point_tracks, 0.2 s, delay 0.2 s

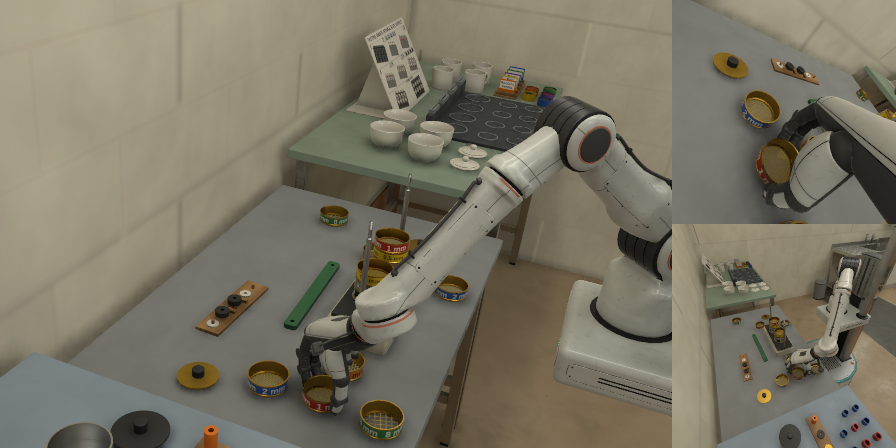R -24 311 1419, -8 89 46, -47 -44 76, 73, tips 21 18 176, 33 113 178, 9 113 178, -14 58 81, -31 59 74. Base. Camera 1688, 9 -89 -45
0: (327.5, 336.0, 1.364)
1: (334.1, 403.4, 1.383)
2: (311.3, 373.4, 1.454)
3: (0.021, 0.018, 0.176)
4: (0.033, 0.113, 0.178)
5: (0.009, 0.113, 0.178)
6: (-0.014, 0.058, 0.081)
7: (-0.031, 0.059, 0.074)
base: (0.000, 0.000, 0.000)

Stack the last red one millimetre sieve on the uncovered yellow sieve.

0: (338.7, 307.3, 1.344)
1: (343.2, 373.9, 1.369)
2: (323.4, 349.4, 1.428)
3: (0.022, 0.037, 0.174)
4: (0.032, 0.103, 0.177)
5: (0.009, 0.104, 0.176)
6: (-0.014, 0.060, 0.079)
7: (-0.030, 0.059, 0.073)
